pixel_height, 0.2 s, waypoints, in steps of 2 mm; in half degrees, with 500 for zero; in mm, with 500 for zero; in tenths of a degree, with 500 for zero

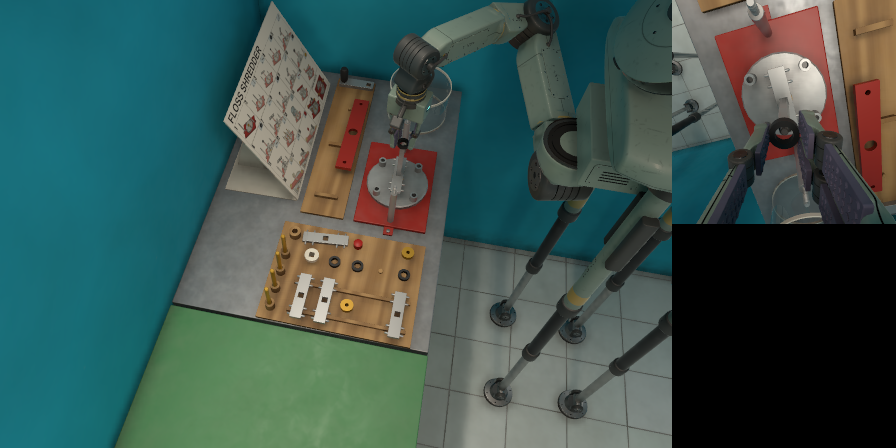R 157 1024 884, 0 100 0, -89 0 45, 26. Base. Camera 2009, 0 84 54, 100 0 0

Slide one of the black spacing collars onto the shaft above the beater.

R403141488500500500490 B500500500
